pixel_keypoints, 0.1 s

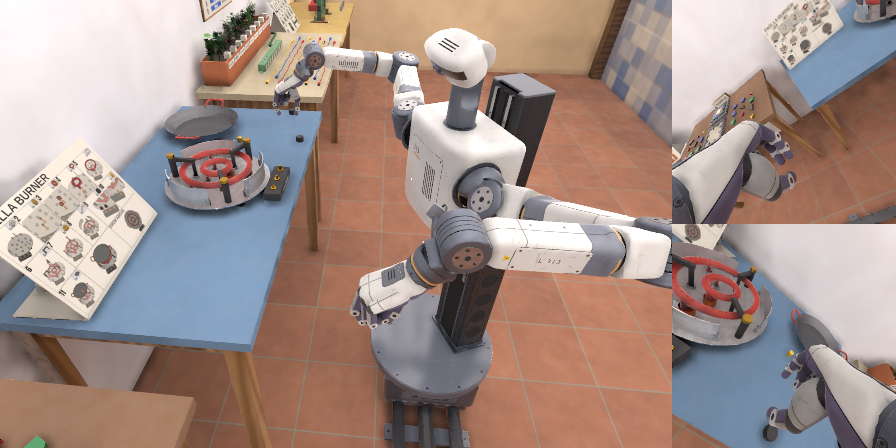R -179 -411 1565, 1 78 62, -100 -3 5, 30, tips 15 15 124, 15 77 125, 6 43 74, -10 41 66, -21 39 60. L 76 163 746, 0 78 63, 100 2 -3, 16, tips 15 -31 124, 24 -62 125, 6 -62 125, -10 -40 66, -21 -39 59. Base. Camera 819, -1 -78 -63

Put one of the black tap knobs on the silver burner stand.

R449282532456330530446328532t500501500i500500500m500500500r500500500l500500500 L547565500550638500533637500t500500500i501500500m500500500r500500500l500500500 B500500500
